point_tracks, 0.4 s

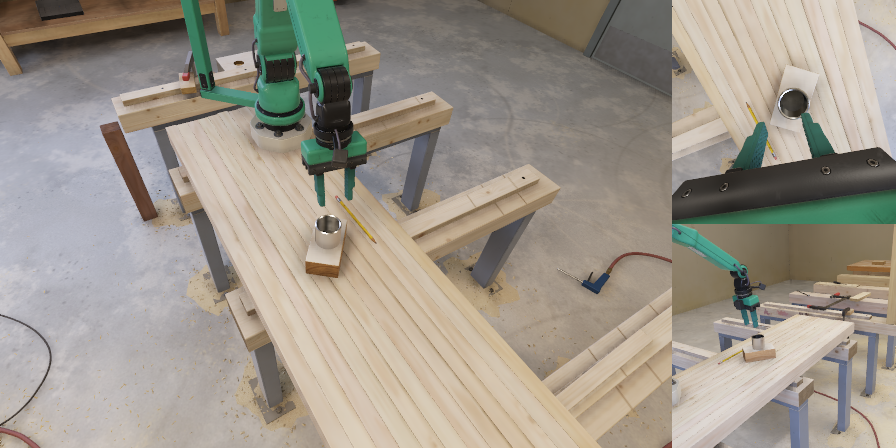R -2 -55 786, 2 77 63, -94 23 -26, 46. Camera 1333, 4 -66 -75
0: (332.7, 139.8, 0.710)
1: (349.6, 191.5, 0.795)
2: (318.1, 198.7, 0.778)

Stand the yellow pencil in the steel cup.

0: (340.0, 128.5, 0.803)
1: (359.2, 180.7, 0.862)
2: (339.0, 187.6, 0.845)
